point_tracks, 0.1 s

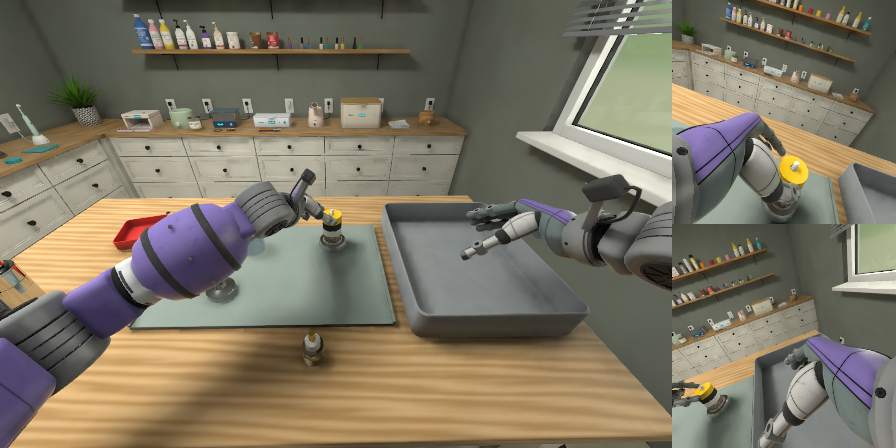R 233 16 427, -67 31 67, 48 -51 71, 96, tips 15 -12 123, 21 106 124, 4 106 125, -13 107 122. L -26 -24 592, 66 32 68, 49 50 -71, 30, tips 15 -15 124, 15 -76 126, 7 -44 63, -10 -44 55. Base. Head 1 35. Camera 435, 0 -81 -58
0: (560.8, 207.9, 0.346)
1: (467.5, 252.2, 0.385)
2: (473.8, 215.7, 0.468)
3: (0.015, -0.012, 0.123)
4: (0.021, 0.106, 0.124)
5: (0.004, 0.106, 0.125)
6: (-0.013, 0.107, 0.122)
10: (283.8, 192.6, 0.511)
11: (329.2, 218.0, 0.574)
12: (319.5, 207.9, 0.610)
13: (0.015, -0.015, 0.124)
14: (0.015, -0.076, 0.126)
15: (0.007, -0.044, 0.063)
16: (-0.010, -0.044, 0.055)
base: (0.000, 0.000, 0.000)
head: (0.013, 0.619)

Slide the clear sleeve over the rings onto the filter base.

0: (560.7, 208.1, 0.346)
1: (467.4, 252.3, 0.385)
2: (473.8, 215.8, 0.468)
10: (269.8, 187.2, 0.489)
11: (320.1, 215.8, 0.547)
12: (308.0, 202.6, 0.594)
13: (0.015, -0.003, 0.124)
14: (0.015, -0.090, 0.126)
15: (0.007, -0.043, 0.070)
16: (-0.010, -0.041, 0.061)
head: (0.012, 0.617)
